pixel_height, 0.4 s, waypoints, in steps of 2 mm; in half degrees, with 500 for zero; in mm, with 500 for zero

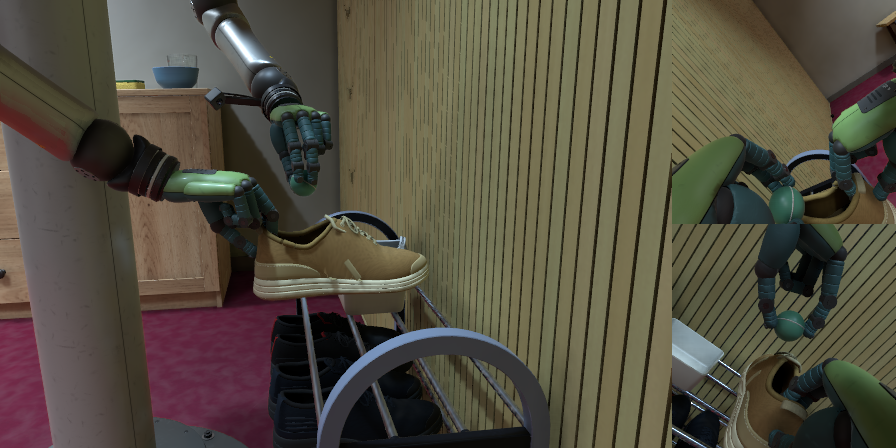R -107 175 649, 43 90 4, 90 -43 9, 3, tips 15 39 123, 23 58 124, 7 56 126, -10 42 56, -22 42 51. L -54 95 710, 16 89 -43, -32 45 83, 31, tips 15 -26 125, 22 -71 128, 4 -73 132, -9 -33 67, -20 -33 62. Camera 727, 0 22 97, 100 2 0

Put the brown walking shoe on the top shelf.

R256244277500500499497t505524489i500493498m498482489r500500500l501500500 L295200304499497501485t500492498i500502500m501506499r500501501l501500500
